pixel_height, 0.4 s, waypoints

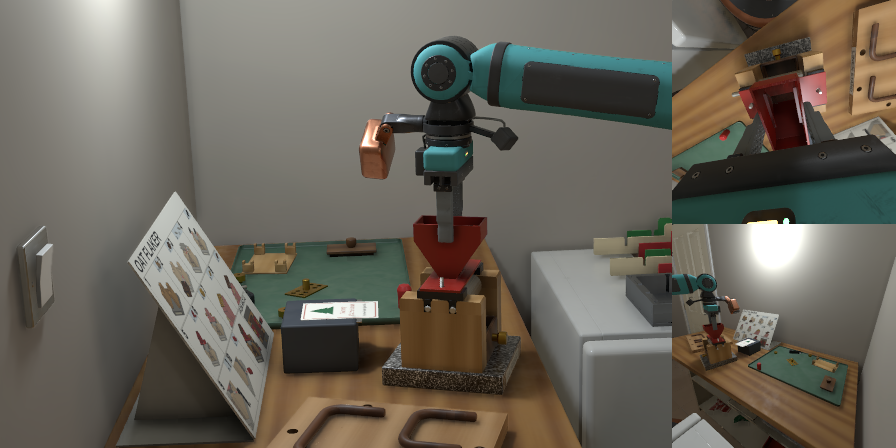R 142 403 1525, 0 100 0, -31 0 -95, 51. Base. Camera 616, -1 25 97, 100 5 0

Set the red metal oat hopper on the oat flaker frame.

R450227212500500500513 B500500500
